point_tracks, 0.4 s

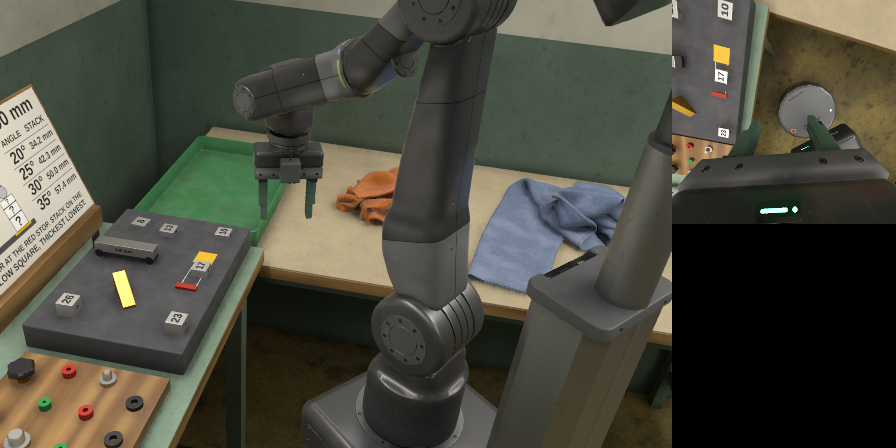R -86 -23 1111, -7 85 53, 98 -2 17, 66. Base. Camera 745, 8 -85 -52
0: (287.5, 146.3, 1.047)
1: (260.0, 209.9, 1.103)
2: (310.0, 208.9, 1.118)
base: (0.000, 0.000, 0.000)

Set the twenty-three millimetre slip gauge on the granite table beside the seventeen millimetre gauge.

0: (228.1, 187.9, 1.021)
1: (206.7, 248.5, 1.083)
2: (250.9, 252.1, 1.084)
